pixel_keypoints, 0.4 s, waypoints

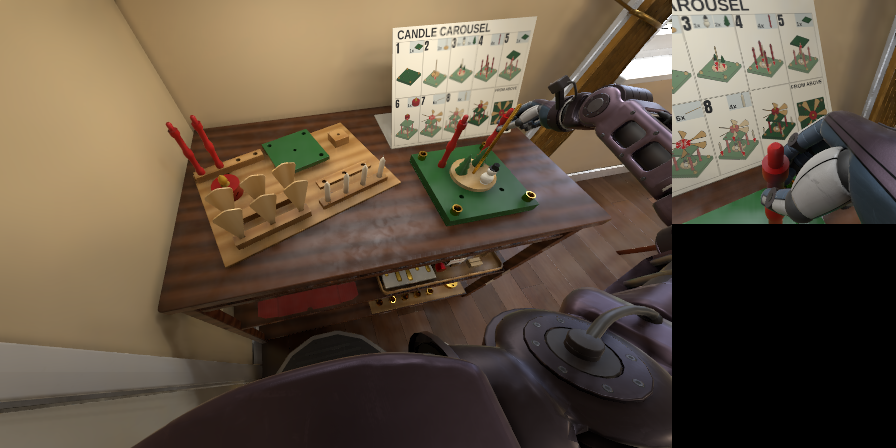R 418 -247 572, -52 14 84, 54 -71 45, 10, tips 13 26 105, 20 48 106, 5 49 105, -8 35 51, -18 33 46. Base. Camera 483, 0 -54 -84

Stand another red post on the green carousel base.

R729309504662358499666346507t500494500i500505500m500506500r500500500l500500500 B500500500
